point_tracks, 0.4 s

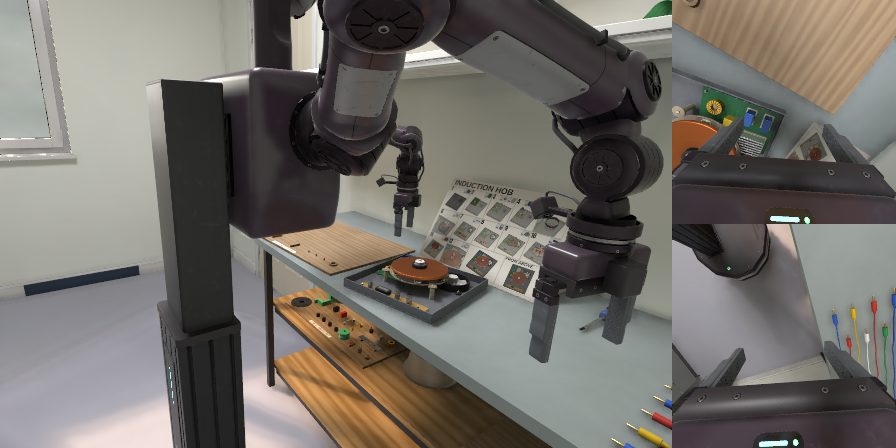R 291 139 466, -2 96 27, 94 -7 33, 110. L 221 13 1262, -2 96 28, 47 -23 85, 110. Base. Camera 466, 2 -96 -27
0: (597.4, 244.4, 0.434)
1: (535.5, 349.0, 0.444)
2: (615.2, 330.4, 0.487)
10: (405.7, 190.6, 1.228)
11: (409.1, 222.3, 1.317)
12: (396.4, 232.0, 1.206)
base: (0.000, 0.000, 0.000)

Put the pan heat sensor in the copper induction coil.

done
